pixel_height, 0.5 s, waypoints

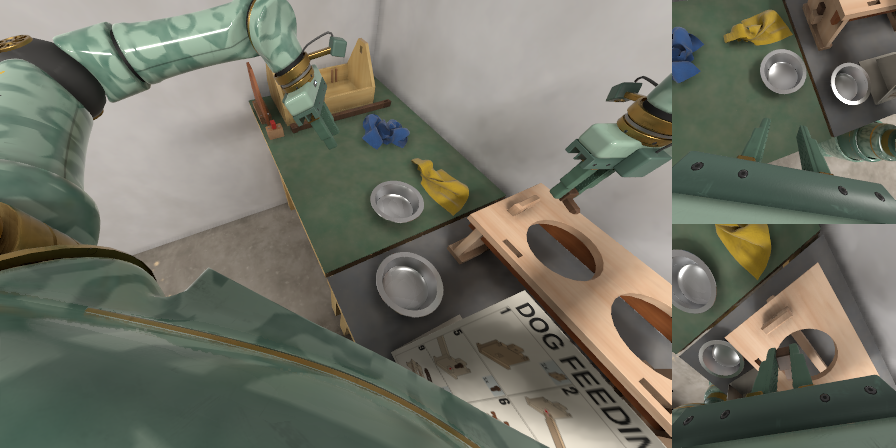R 422 313 271, -1 100 -1, 100 1 2, 17. L -9 310 424, 47 88 -6, -10 -2 -99, 38. Base. Camera 573, 0 84 54, 100 0 0

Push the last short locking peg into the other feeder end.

R516175223501459500483 L331135263500500500500 B500500500
